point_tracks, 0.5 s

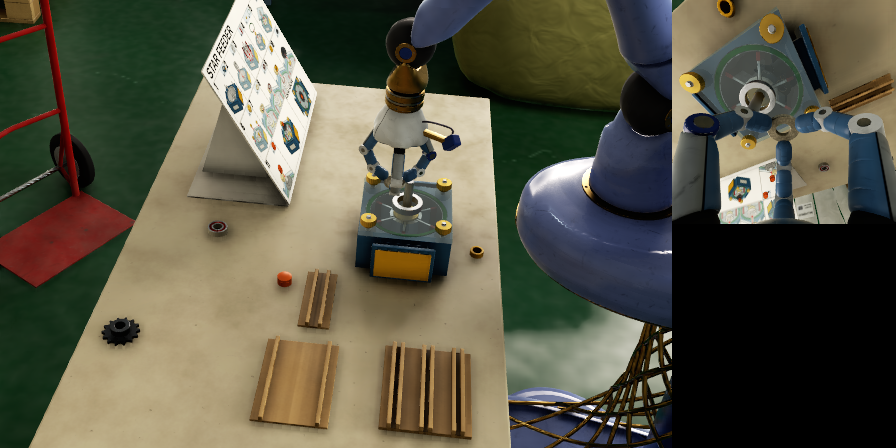R 96 -67 1453, -6 79 61, -90 22 -38, 28, tips 0 -23 132, 19 11 132, -18 11 133. Base. Camera 980, 4 -79 -61
0: (400.9, 119.3, 1.380)
1: (406.1, 179.3, 1.462)
2: (380.7, 185.3, 1.444)
3: (0.000, -0.023, 0.132)
4: (0.019, 0.011, 0.132)
5: (-0.018, 0.011, 0.133)
base: (0.000, 0.000, 0.000)

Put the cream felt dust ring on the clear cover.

0: (417.3, 113.9, 1.403)
1: (418.3, 173.9, 1.483)
2: (401.3, 178.1, 1.471)
3: (0.000, -0.020, 0.131)
4: (0.014, 0.008, 0.130)
5: (-0.014, 0.008, 0.130)
